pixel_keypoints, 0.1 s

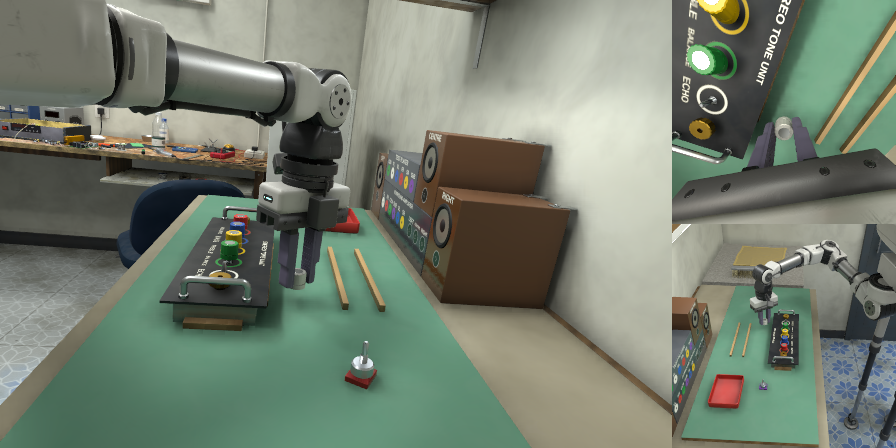R -51 67 539, -13 95 27, 73 -9 68, 24. Base. Camera 272, 12 -95 -27

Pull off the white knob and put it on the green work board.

R473460509457594524469589494 B500500500
